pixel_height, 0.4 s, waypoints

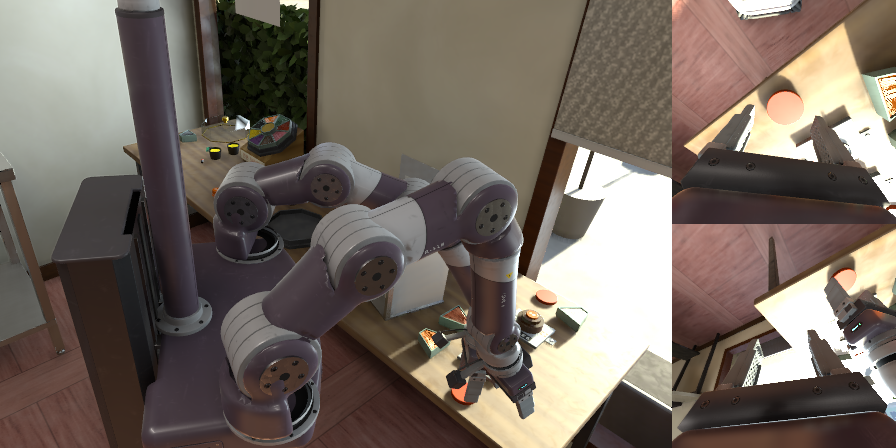R 366 771 652, 40 90 18, -40 0 92, 64. L 338 897 796, 0 100 0, 9 0 100, 79. Base. Camera 946, 2 53 85, 100 -5 0

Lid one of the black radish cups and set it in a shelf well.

R512394175 L464388017500499500497 B500500500
